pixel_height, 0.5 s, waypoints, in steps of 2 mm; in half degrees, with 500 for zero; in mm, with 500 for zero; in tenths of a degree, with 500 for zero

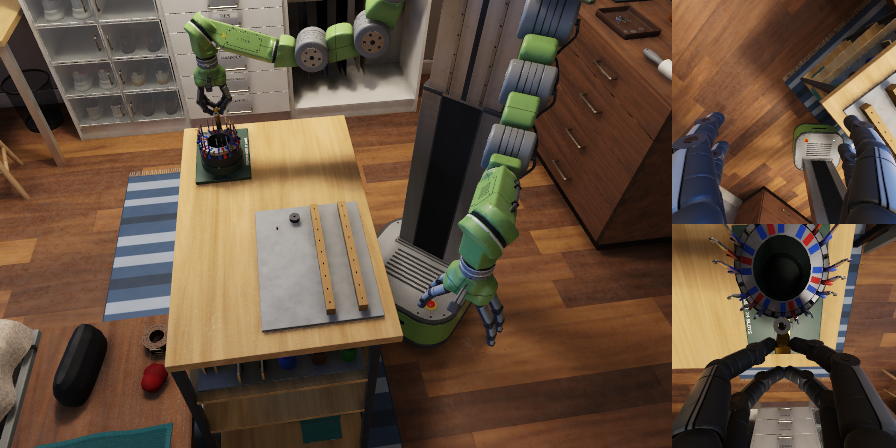R -370 935 1347, -1 100 1, -99 -1 -16, 13, tips 19 -15 146, 18 14 146, -18 6 146, -18 -7 146. L 248 870 556, 0 100 0, -82 0 58, 126, tips 18 74 147, 18 -74 147, -18 -74 147, -18 74 147. Base. Camera 1908, 0 74 68, 100 0 0

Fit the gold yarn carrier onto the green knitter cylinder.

R215107486500500500517t500491500i500509500m500513500r500487500 L459313519 B500500500
